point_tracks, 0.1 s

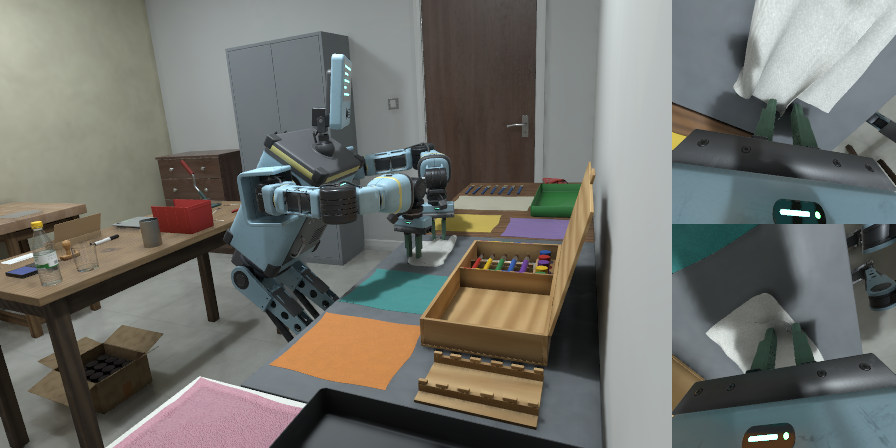R 246 93 1453, 8 97 25, -76 -10 64, 22. L 361 45 1619, 10 96 24, -97 4 23, 22. Base. Camera 495, -9 -96 -25
0: (411.3, 215.6, 1.423)
1: (418.8, 253.4, 1.439)
2: (407.2, 251.5, 1.466)
10: (436.0, 202.5, 1.589)
11: (431.6, 236.0, 1.623)
12: (443.8, 235.6, 1.614)
base: (0.000, 0.000, 0.000)

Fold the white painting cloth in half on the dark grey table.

0: (411.3, 215.6, 1.423)
1: (418.1, 253.3, 1.441)
2: (407.9, 251.7, 1.465)
10: (436.0, 202.5, 1.589)
11: (432.4, 235.9, 1.623)
12: (443.1, 235.6, 1.614)
